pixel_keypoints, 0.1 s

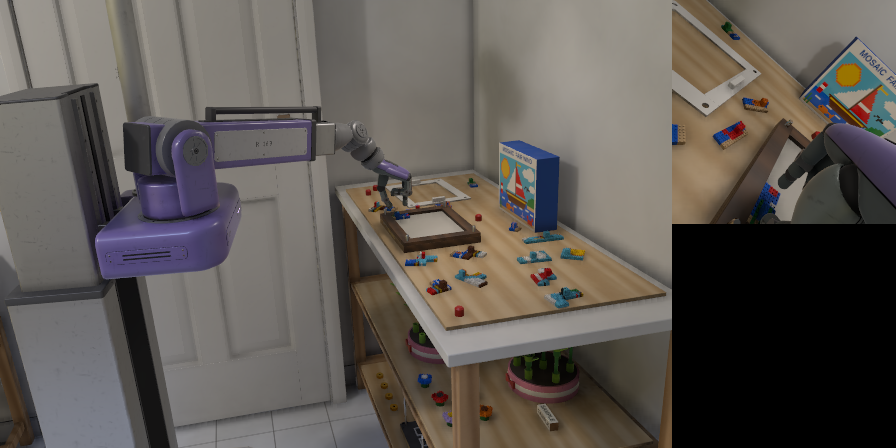R 166 -58 1700, 10 94 33, 98 -15 15, 11, tips 15 27 121, 15 69 123, 7 36 86, -8 32 78, -18 32 70. Base. Camera 582, -8 -94 -33

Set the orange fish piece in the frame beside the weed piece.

R572389513569454511579450515t500501501i500500500m500500500r500500500l500500501 B500500500
